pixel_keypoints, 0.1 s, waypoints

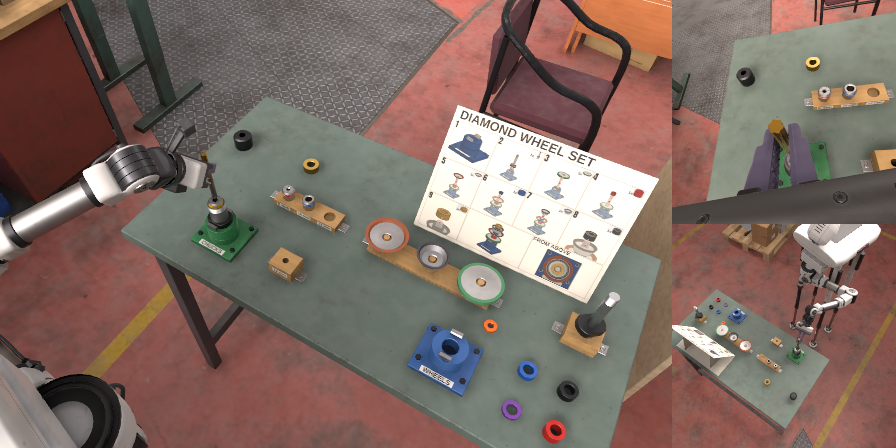R -265 -117 1058, 29 -13 95, 92 32 -23, 11. Base. Camera 1007, 0 -61 -79

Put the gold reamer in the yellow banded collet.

R335418504366414503374417505 B500500500
